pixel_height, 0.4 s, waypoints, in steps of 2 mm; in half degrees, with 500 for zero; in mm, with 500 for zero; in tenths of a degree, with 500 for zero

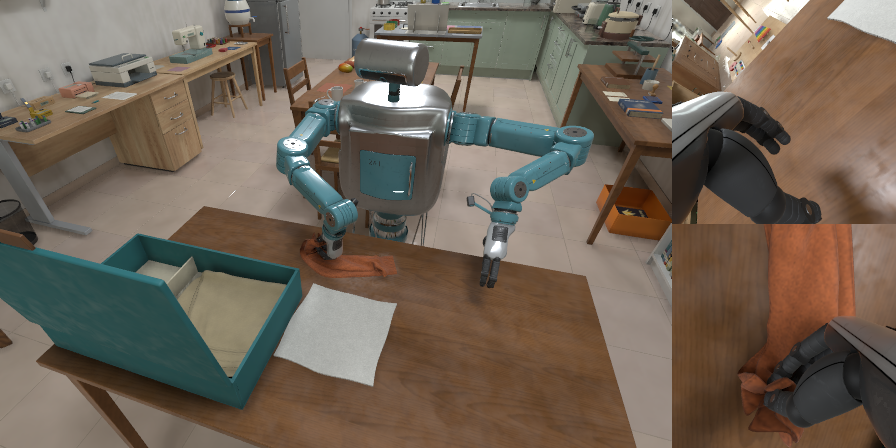R -67 733 876, -56 47 69, 29 89 -36, 0, tips 16 40 123, 22 55 124, 4 55 124. L 377 690 693, 0 100 0, 32 0 95, 64, tips 15 -7 124, 21 -86 125, 4 -86 126. Base. Camera 1592, -1 60 80, 100 2 0

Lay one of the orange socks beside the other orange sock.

R322246427481500485500t501513495i499492497m500497498 L485271451500500500501t500500500i500500500m500500500
